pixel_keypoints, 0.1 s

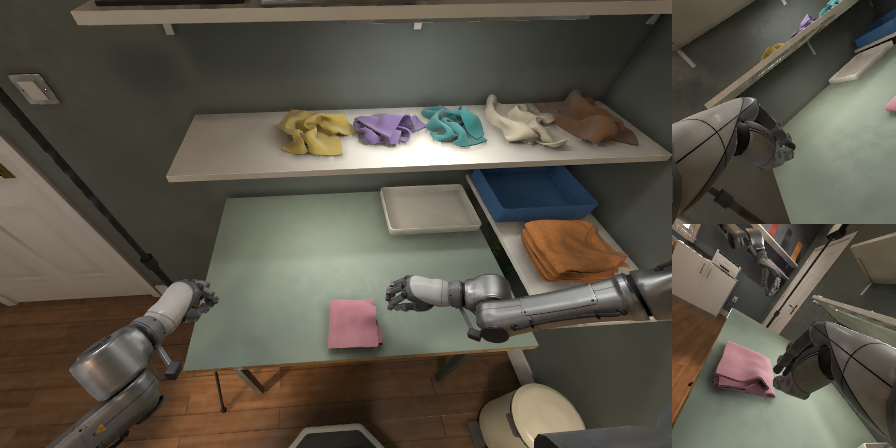R 155 213 763, -46 47 75, -85 -49 -21, 3, tips 17 40 134, 25 58 136, 6 60 135, -11 60 131. L -297 183 684, 12 28 95, -25 94 -24, 0, tips 18 -46 133, 25 -55 136, 6 -53 134, -12 -55 131. Base. Camera 1622, 0 -65 -76

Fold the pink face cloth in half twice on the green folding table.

R584599493557621496553617500t501503500i500498500m500495500r500495500 L342612500372623499376606501t501492496i498507498m500502499 B500500500
